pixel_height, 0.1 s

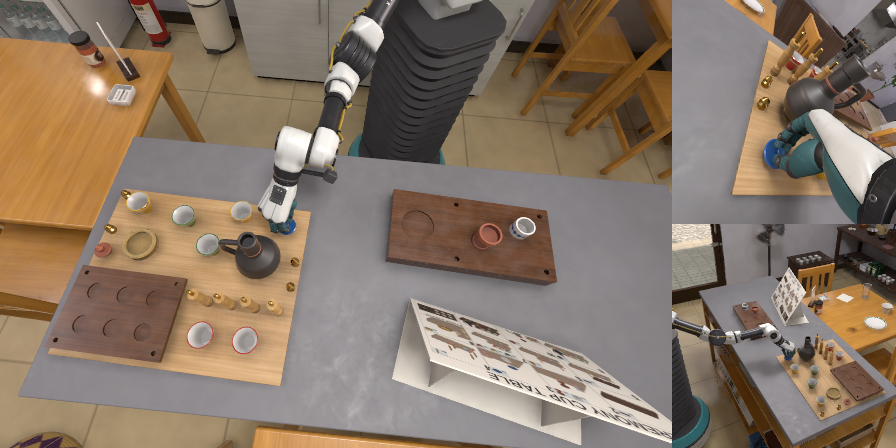R -112 749 332, 0 100 0, -43 0 -90, 6, tips 16 36 125, 24 56 125, 6 57 126, -10 40 60, -21 39 54. Base. Camera 791, 2 91 40, 100 -3 0

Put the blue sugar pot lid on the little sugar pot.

R299219061500496500494t500511497i499496498m499493497r500500498l500500498 B500500500
